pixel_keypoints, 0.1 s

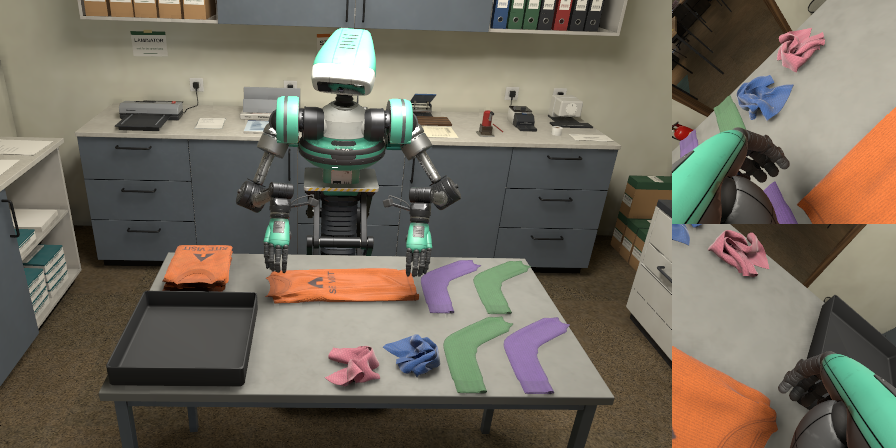R -163 118 1781, -3 84 53, -3 53 -84, 59, tips 15 10 124, 21 84 125, 4 83 125, -13 84 122, -28 87 110. L 232 129 1785, -3 84 54, 11 -53 84, 59, tips 15 -10 125, 21 -84 125, 4 -84 126, -13 -84 122, -28 -87 109. Base. Camera 1012, 3 -90 -44

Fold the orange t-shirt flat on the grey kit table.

R449489515451527515447550510t500496500i500504500m500504500r500504500l501503499 L572499505569536504566559500t500504500i500496500m500496500r500496500l501499500 B500500500
